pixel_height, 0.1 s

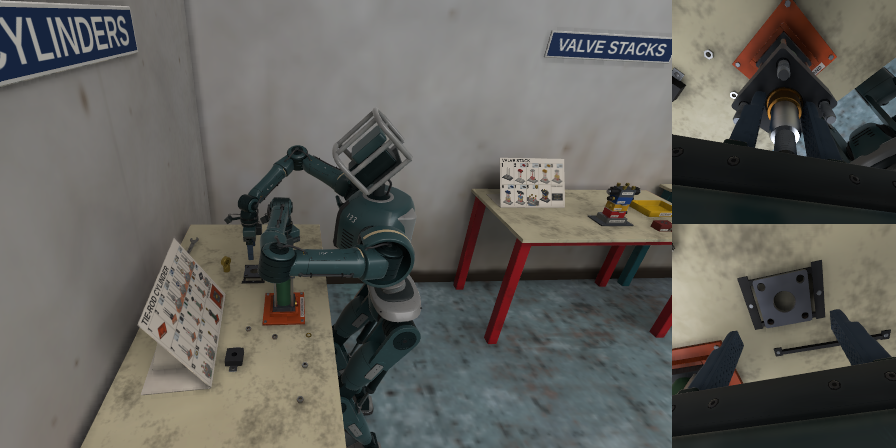R -298 846 1286, 1 100 0, -13 0 99, 92. L -145 750 1080, 1 100 0, 80 -1 60, 38. Base. Camera 967, 2 48 88, 100 -5 0

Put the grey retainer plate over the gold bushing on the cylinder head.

R251253102500500500506 L282255238 B500500500
